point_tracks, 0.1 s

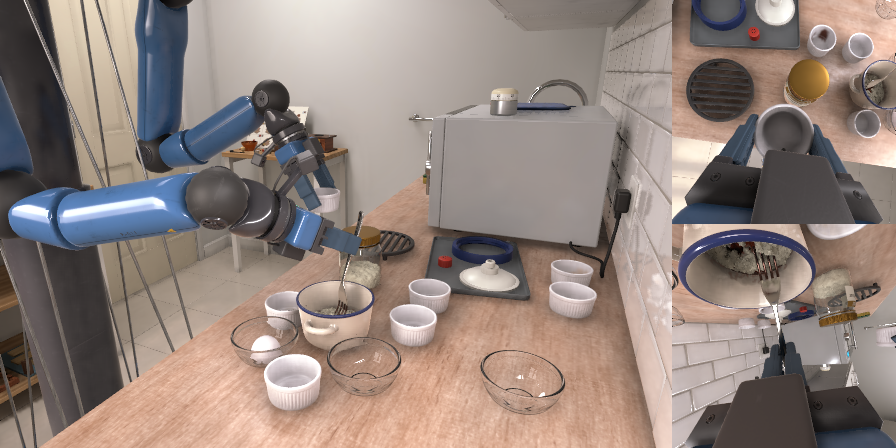R 19 29 705, 75 28 61, -55 -25 79, 9. L -27 -53 929, 46 89 5, -44 28 -85, 71. Base. Camera 391, -2 -95 -31
0: (283.6, 219.9, 0.633)
1: (352.5, 244.4, 0.694)
2: (341.7, 239.1, 0.717)
10: (293.8, 144.1, 0.922)
11: (310.6, 202.4, 0.890)
12: (331.5, 192.0, 0.968)
base: (0.000, 0.000, 0.000)

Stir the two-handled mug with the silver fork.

0: (279.2, 226.8, 0.597)
1: (350.8, 250.3, 0.661)
2: (342.7, 246.3, 0.678)
10: (290.2, 142.6, 0.922)
11: (308.5, 200.2, 0.894)
12: (327.3, 190.9, 0.963)
base: (0.000, 0.001, 0.001)
